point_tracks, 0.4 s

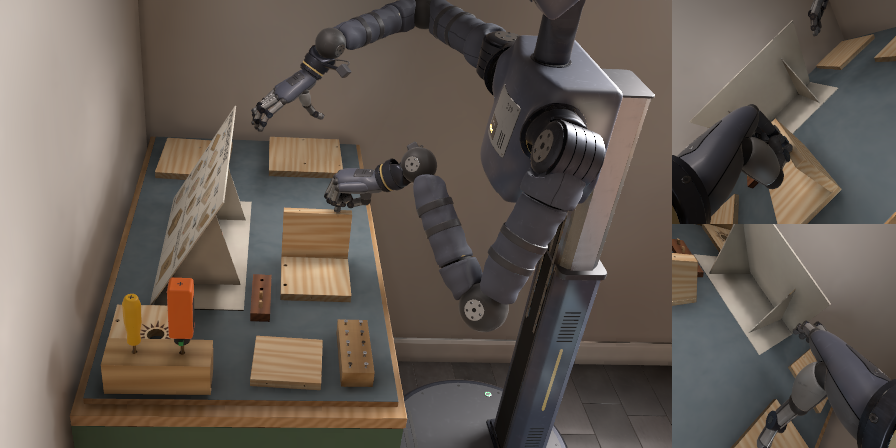R -111 -237 1944, -8 83 55, -87 22 -45, 96, tips 15 -36 106, 21 129 107, 4 130 108, -12 131 105, -30 124 85. L 5 -34 1733, -37 72 59, 89 46 1, 0, tips 22 -44 80, 17 -48 125, 6 -44 75, -10 -40 66, -22 -38 59. Base. Camera 1093, 8 -83 -55
0: (291.8, 80.1, 1.877)
1: (310.4, 122.0, 1.970)
2: (267.9, 129.8, 1.918)
3: (0.015, -0.036, 0.106)
4: (0.021, 0.129, 0.107)
5: (0.004, 0.130, 0.108)
6: (-0.012, 0.131, 0.105)
7: (-0.030, 0.124, 0.085)
10: (359.0, 165.4, 1.662)
11: (341.6, 209.5, 1.733)
12: (333.4, 205.3, 1.733)
13: (0.022, -0.044, 0.080)
14: (0.017, -0.048, 0.125)
15: (0.006, -0.044, 0.075)
16: (-0.010, -0.040, 0.066)
17: (-0.022, -0.038, 0.059)
base: (0.000, 0.000, 0.000)

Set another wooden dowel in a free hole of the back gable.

0: (291.3, 80.2, 1.877)
1: (310.0, 122.0, 1.970)
2: (267.5, 129.9, 1.918)
3: (0.016, -0.037, 0.105)
4: (0.021, 0.129, 0.108)
6: (-0.012, 0.130, 0.105)
7: (-0.031, 0.125, 0.084)
10: (358.7, 154.2, 1.649)
11: (342.1, 199.7, 1.718)
12: (333.8, 195.6, 1.719)
13: (0.021, -0.044, 0.080)
14: (0.017, -0.047, 0.124)
17: (-0.022, -0.039, 0.060)
